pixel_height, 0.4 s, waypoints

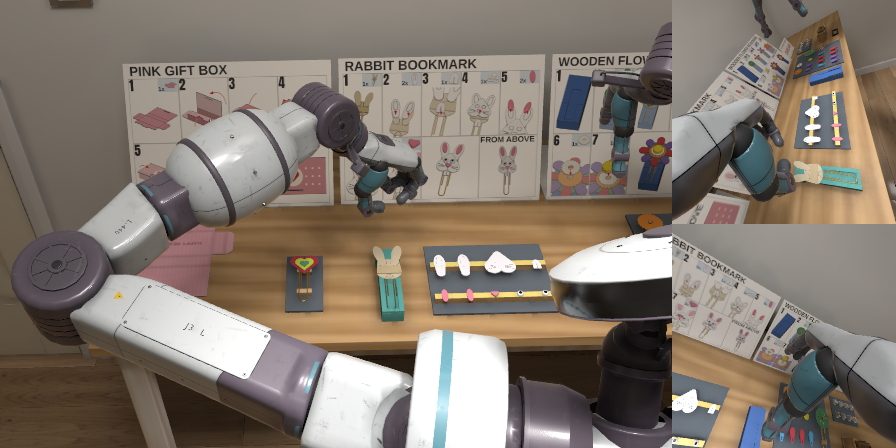R 461 757 1014, 0 100 0, 17 0 99, 119, tips 21 -14 152, 30 130 154, 6 130 155. L 85 869 979, 0 100 -1, -85 -1 -53, 13, tips 24 -34 133, 26 -80 135, 8 -54 93. Base. Camera 1049, -1 68 73, 100 1 0

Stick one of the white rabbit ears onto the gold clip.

R614140292500500500500 L426224124501522499501t500500501i500498501m500500501
